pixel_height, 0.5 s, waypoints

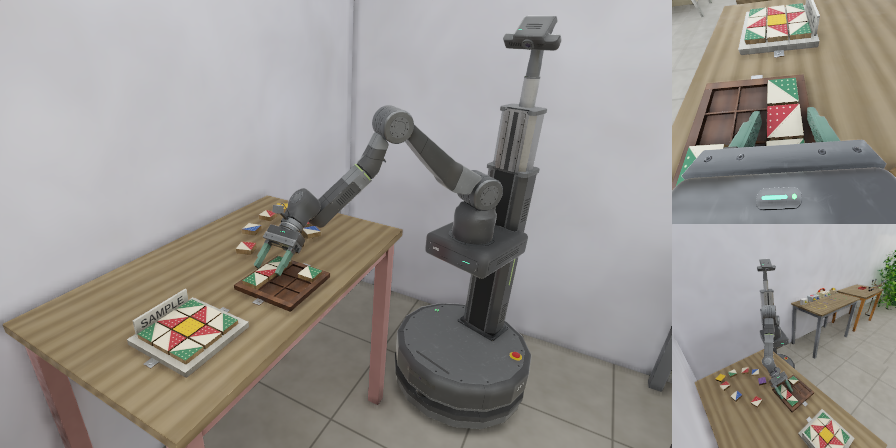R -188 632 1037, -42 59 -69, -85 0 52, 67. Base. Camera 666, 0 43 90, 100 -1 0

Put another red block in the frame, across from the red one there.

R267247072502517498500 B500500500
